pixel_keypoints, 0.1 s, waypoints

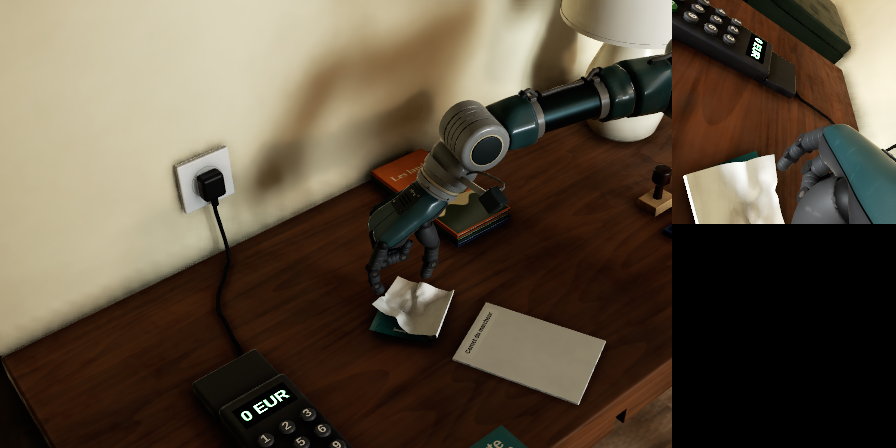R 89 72 1182, 5 78 63, -95 23 -21, 32, tips 15 11 124, 21 81 125, 5 35 71, -9 34 66, -19 34 60. Camera 1758, -6 -78 -62

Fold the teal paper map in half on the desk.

R562476498581569501544589496t500500500i500500500m500500500r500500501l501500501
